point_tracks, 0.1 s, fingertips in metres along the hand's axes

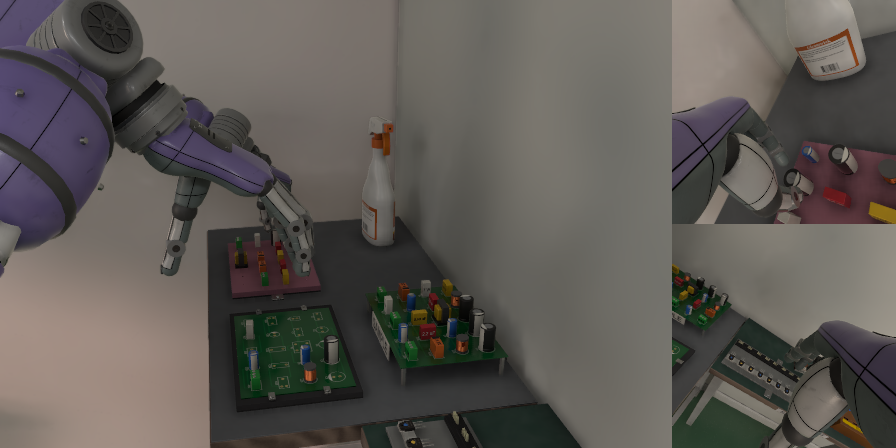R -93 32 632, 1 93 37, 99 -6 14, 96, tips 15 -12 123, 21 106 124, 4 106 125, -13 107 122. L -119 -4 1337, 0 93 37, -57 30 -77, 14, tips 15 -26 124, 15 -68 126, 6 -43 74, -10 -40 66. Base. Camera 546, -1 -93 -37
0: (225.5, 130.7, 0.588)
1: (170.0, 262.1, 0.624)
2: (296.5, 253.5, 0.640)
3 thumb: (0.015, -0.012, 0.123)
4 index: (0.021, 0.106, 0.124)
5 middle: (0.004, 0.106, 0.125)
6 ring: (-0.013, 0.107, 0.122)
10: (272.3, 161.9, 1.293)
11: (268.8, 223.7, 1.324)
12: (279.9, 218.4, 1.350)
13 thumb: (0.015, -0.026, 0.124)
14 index: (0.015, -0.068, 0.126)
15 middle: (0.006, -0.043, 0.074)
16 ring: (-0.010, -0.040, 0.066)
base: (0.000, 0.000, 0.000)

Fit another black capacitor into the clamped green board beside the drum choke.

0: (225.3, 130.6, 0.588)
1: (169.9, 262.1, 0.624)
2: (296.4, 253.5, 0.640)
10: (272.4, 166.5, 1.296)
11: (269.0, 228.0, 1.327)
12: (280.1, 222.7, 1.354)
14 index: (0.016, -0.068, 0.126)
16 ring: (-0.010, -0.041, 0.066)
